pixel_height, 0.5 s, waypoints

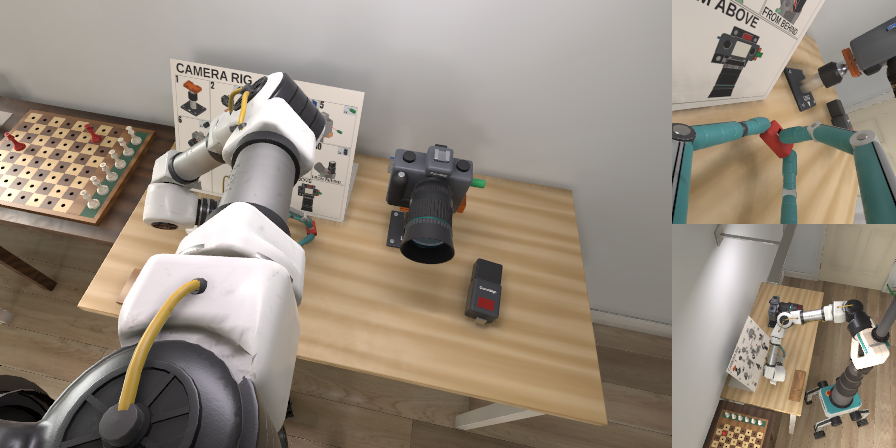R -42 714 437, 92 37 10, 28 -47 -84, 19, tips 0 -23 199, 1 1 193, -16 17 199. Base. Camera 767, 2 85 53, 100 -2 0

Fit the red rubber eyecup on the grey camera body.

R309204098483495517486t500518495i499501499m513472491 B500500500
